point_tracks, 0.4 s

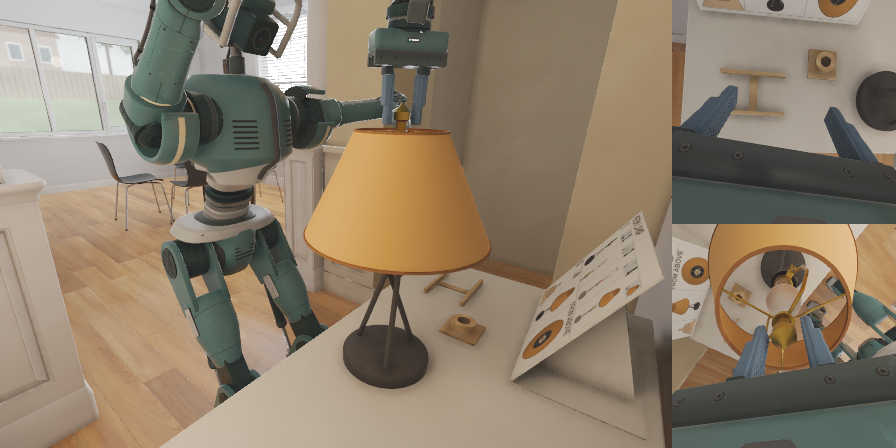R 106 -172 553, -2 94 33, -99 4 -16, 38. L 264 -24 892, 37 92 -13, -74 20 -64, 100. Base. Camera 473, 2 -95 -31
0: (407.6, 31.6, 0.513)
1: (417.9, 116.3, 0.558)
2: (383.6, 115.7, 0.549)
10: (418.4, 172.1, 0.908)
11: (423.7, 218.4, 0.854)
12: (449.2, 209.7, 0.931)
base: (0.000, 0.000, 0.000)

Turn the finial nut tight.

0: (408.0, 20.2, 0.509)
1: (425.4, 106.4, 0.555)
2: (377.4, 105.8, 0.543)
10: (418.4, 172.0, 0.908)
11: (423.8, 218.3, 0.854)
12: (449.2, 209.6, 0.931)
